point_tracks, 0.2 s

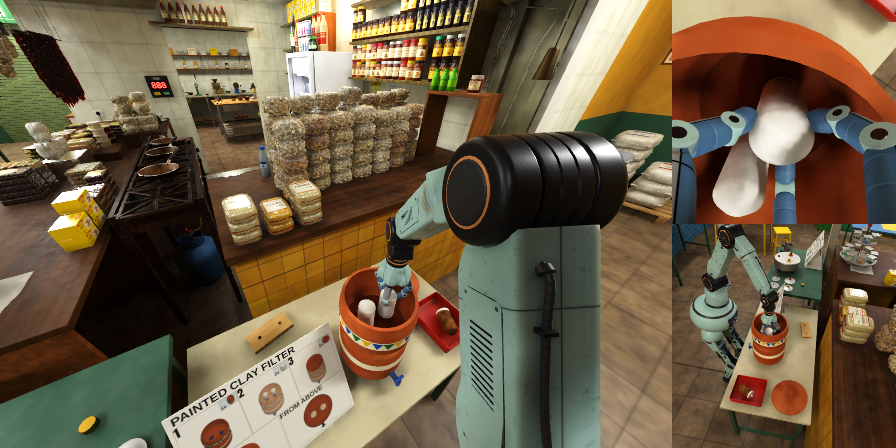R 167 223 701, 0 82 58, 51 50 -70, 43, tips 0 -32 146, 25 15 146, -25 15 146. Base. Camera 889, 0 -82 -58
0: (394.2, 267.4, 0.632)
1: (381.6, 287.3, 0.724)
2: (395.4, 301.9, 0.679)
3: (0.000, -0.032, 0.146)
4: (0.025, 0.015, 0.146)
5: (-0.025, 0.015, 0.146)
base: (0.000, 0.000, 0.000)

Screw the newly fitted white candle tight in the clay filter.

0: (393.9, 267.7, 0.631)
1: (384.6, 288.4, 0.720)
2: (391.6, 301.1, 0.681)
3: (0.000, -0.012, 0.138)
4: (0.001, 0.000, 0.133)
5: (-0.002, -0.002, 0.133)
